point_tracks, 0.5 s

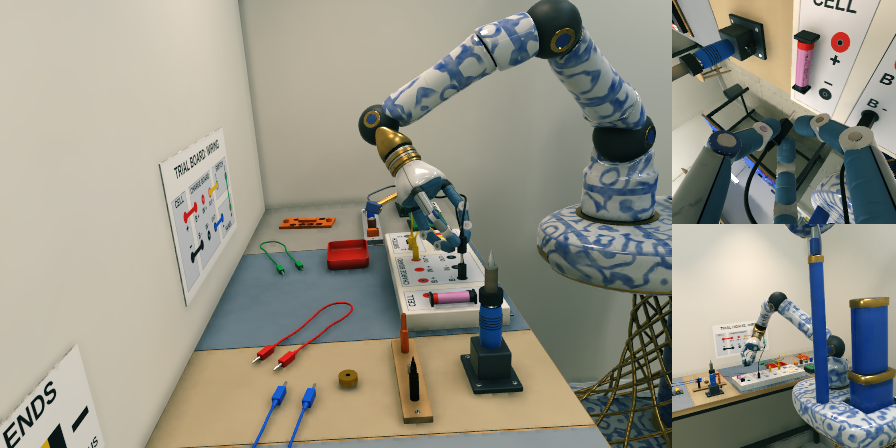R 196 23 853, 47 81 -35, 51 8 86, 14, tips 0 -13 149, 17 10 147, -10 8 149. Base. Camera 1234, -8 -95 -31
0: (415.5, 180.4, 0.895)
1: (450.5, 236.6, 0.838)
2: (456.9, 237.7, 0.868)
3: (0.000, -0.013, 0.149)
4: (0.017, 0.010, 0.147)
5: (-0.010, 0.008, 0.149)
base: (0.000, 0.000, 0.000)

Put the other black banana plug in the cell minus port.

0: (420.7, 204.8, 0.912)
1: (459.5, 260.0, 0.862)
2: (463.8, 259.3, 0.879)
3: (0.000, -0.006, 0.147)
5: (-0.003, -0.001, 0.145)
